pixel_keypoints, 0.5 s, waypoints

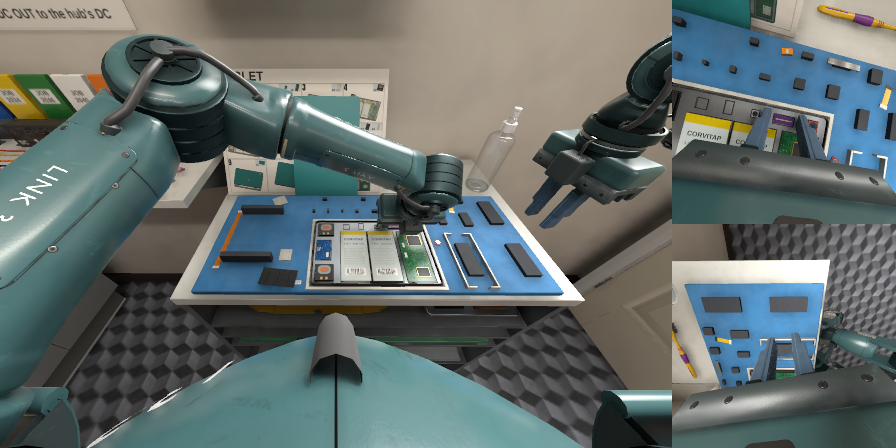R 345 -16 374, 1 69 72, 22 71 -67, 21. L 133 -3 501, 0 25 97, 100 0 0, 35. Base. Head 0 46. Camera 389, 0 -70 -72

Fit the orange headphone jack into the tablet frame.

R739363527 L576458456568488466547487467 B500500500
